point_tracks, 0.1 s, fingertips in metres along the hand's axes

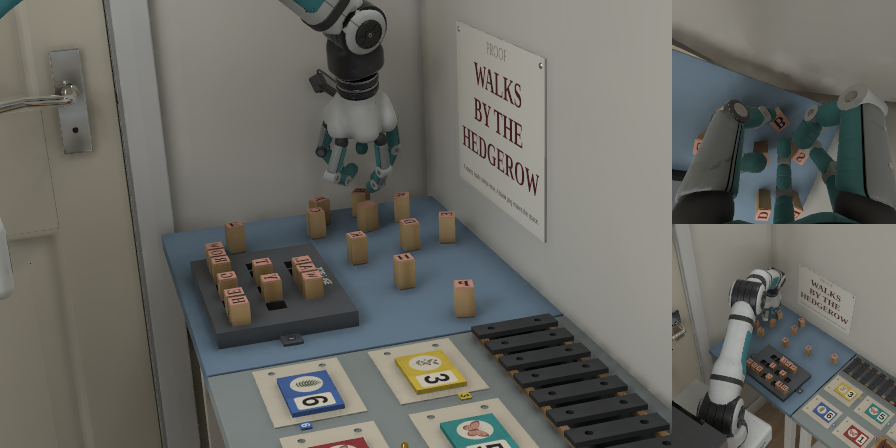R 41 -69 1639, 7 78 62, 95 13 -28, 27, tips 0 -29 147, 26 -9 108, 11 15 147, -11 15 147, -26 -8 108. Camera 559, -6 -94 -34
0: (358.0, 106.7, 1.565)
1: (347.3, 174.2, 1.646)
2: (378.4, 178.2, 1.633)
3 thumb: (0.000, -0.029, 0.147)
4 index: (0.026, -0.009, 0.108)
5 middle: (0.011, 0.015, 0.147)
6 ring: (-0.011, 0.015, 0.147)
7 little: (-0.026, -0.008, 0.108)

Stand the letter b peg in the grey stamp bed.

0: (358.3, 107.0, 1.566)
1: (347.9, 174.3, 1.647)
2: (378.8, 178.2, 1.634)
5 middle: (0.011, 0.014, 0.147)
7 little: (-0.026, -0.008, 0.109)
